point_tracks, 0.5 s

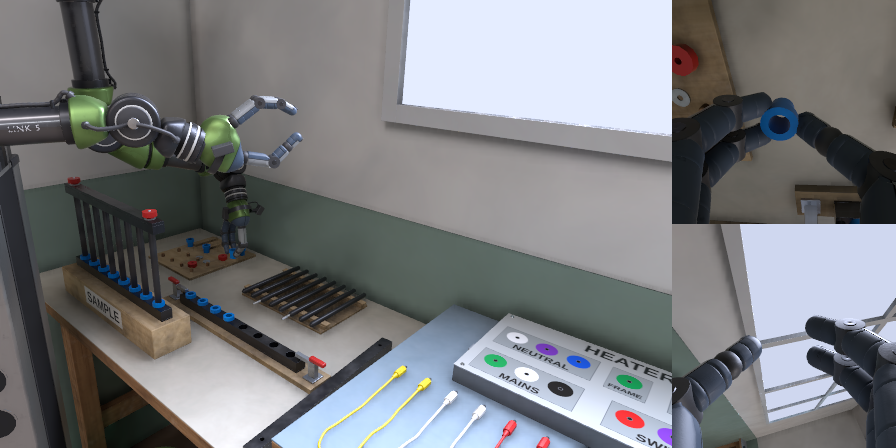R -77 -162 796, 92 -32 24, -20 -89 -41, 30, tips 0 -24 146, 12 23 147, -12 23 147. L -287 74 1367, -16 92 37, 60 38 -70, 14, tips 0 15 144, 12 -17 146, -12 -15 146. Base. Camera 619, 3 -94 -34
0: (216.6, 144.6, 0.767)
1: (291.8, 138.4, 0.806)
2: (284.3, 108.7, 0.785)
3: (0.000, -0.024, 0.146)
4: (0.012, 0.023, 0.147)
5: (-0.012, 0.023, 0.147)
10: (236.5, 209.8, 1.323)
11: (235.6, 252.0, 1.355)
12: (230.1, 246.9, 1.378)
13: (0.000, 0.015, 0.144)
14: (0.012, -0.017, 0.146)
15: (-0.012, -0.015, 0.146)
base: (0.000, 0.000, 0.000)

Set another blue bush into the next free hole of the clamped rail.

10: (257.0, 224.3, 1.218)
11: (253.2, 268.5, 1.254)
12: (250.1, 265.0, 1.269)
13: (0.000, -0.009, 0.132)
14: (0.012, 0.007, 0.136)
15: (-0.012, 0.006, 0.136)
